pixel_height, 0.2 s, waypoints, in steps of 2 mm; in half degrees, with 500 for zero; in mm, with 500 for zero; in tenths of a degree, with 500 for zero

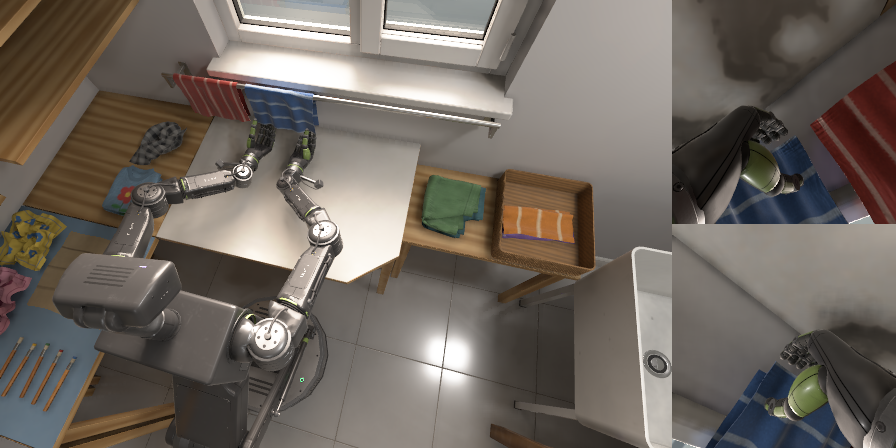R -162 978 771, 21 -51 83, 12 86 49, 60, tips 15 9 124, 21 84 125, 4 85 125, -12 84 122, -28 87 109. L -349 968 816, 23 -49 84, -12 -87 -48, 61, tips 15 -9 125, 21 -84 126, 4 -85 125, -12 -85 122, -28 -87 109. Base. Camera 1887, -6 92 39, 100 7 0

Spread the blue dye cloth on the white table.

R309131455499499499499t500500500i500500500m500500500r500500500l500500500 L259122460500501500499t500500500i500500500m500500500r500499500l500500500 B500501500
